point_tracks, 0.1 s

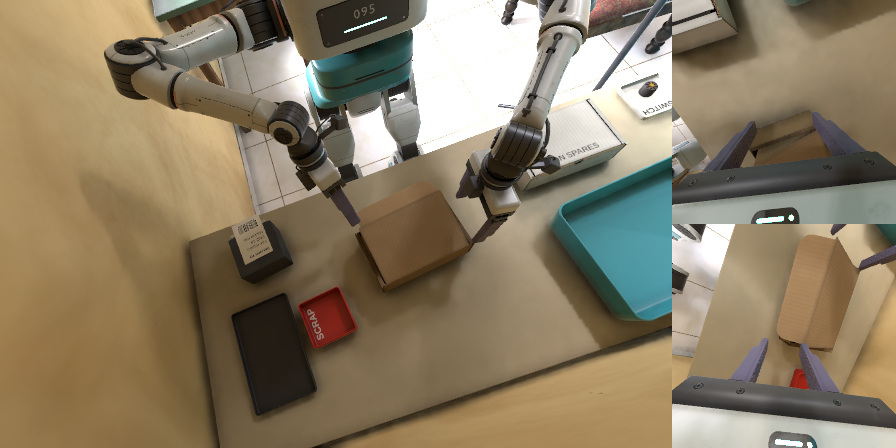R 26 -28 795, 42 58 69, 41 56 -72, 58. L 307 -20 786, 7 41 91, 18 89 -42, 104. Base. Camera 846, -17 -35 -92
0: (322.9, 175.2, 0.712)
1: (339.2, 201.9, 0.823)
2: (353.9, 220.0, 0.767)
10: (487.0, 187.8, 0.677)
11: (479.1, 239.1, 0.760)
12: (460.6, 191.3, 0.812)
base: (0.000, 0.000, 0.000)

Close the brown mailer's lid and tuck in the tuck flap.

0: (319.2, 174.2, 0.715)
1: (336.7, 201.3, 0.825)
2: (352.0, 218.1, 0.767)
10: (485.5, 190.4, 0.686)
11: (477.1, 239.3, 0.773)
12: (459.7, 191.3, 0.820)
